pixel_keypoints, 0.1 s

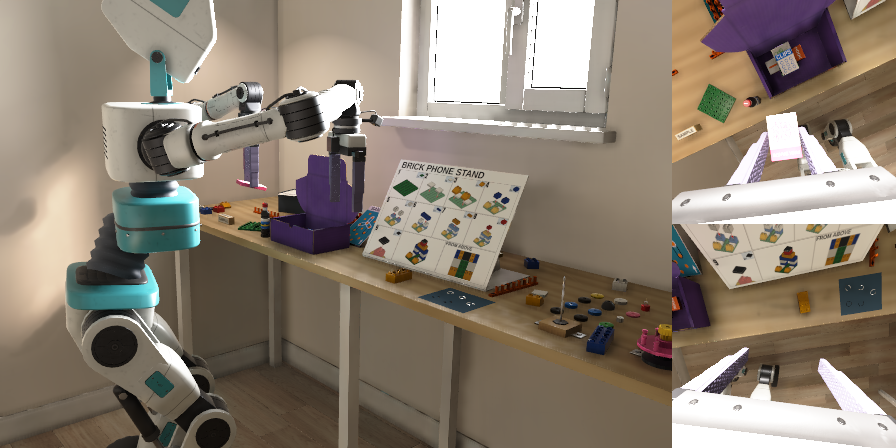R 23 -54 1561, -1 98 21, 38 20 -90, 128. L -251 -126 1908, -1 98 21, 38 20 -90, 54. Base. Camera 480, 1 -98 -21

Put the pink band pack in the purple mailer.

R509392500497458500521474500 L414375500418438502412433498 B500500555
